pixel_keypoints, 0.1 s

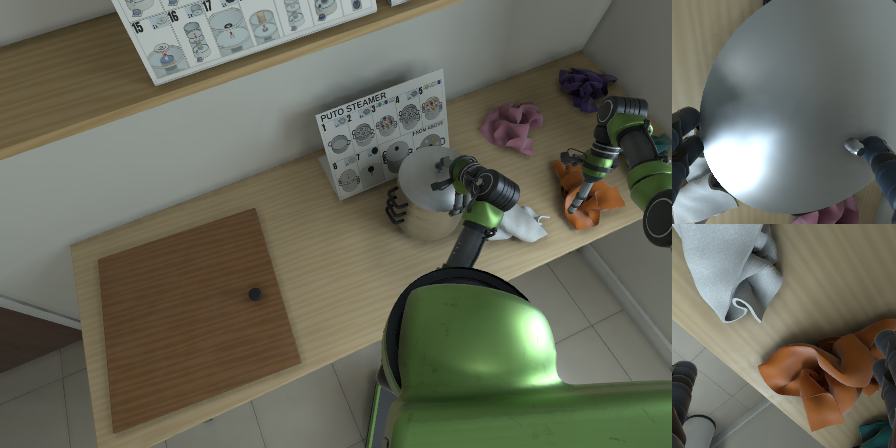R 656 -109 1075, 5 37 93, 21 -91 35, 126, tips 0 -75 146, 12 74 147, -12 74 147. L 299 -97 1036, -4 17 98, -30 -94 15, 117, tips 0 67 145, 12 -68 146, -12 -67 147. Base. Camera 1131, -5 -43 -90

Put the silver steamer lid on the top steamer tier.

R758407500733475500733407500 L626425501600408501619482500t500504500i500496500m500496500 B500500500
